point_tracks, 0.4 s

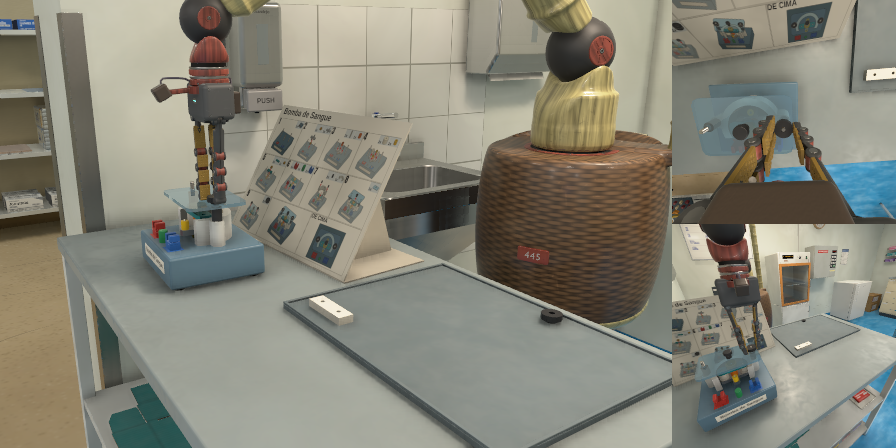R -206 -59 1076, 0 96 28, 50 24 -83, 28. Camera 401, 0 -96 -28
0: (210.5, 117.6, 1.043)
1: (209.7, 185.8, 1.096)
2: (219.3, 191.1, 1.056)

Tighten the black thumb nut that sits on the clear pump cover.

0: (210.6, 117.1, 1.043)
1: (208.6, 184.7, 1.100)
2: (220.9, 191.1, 1.052)
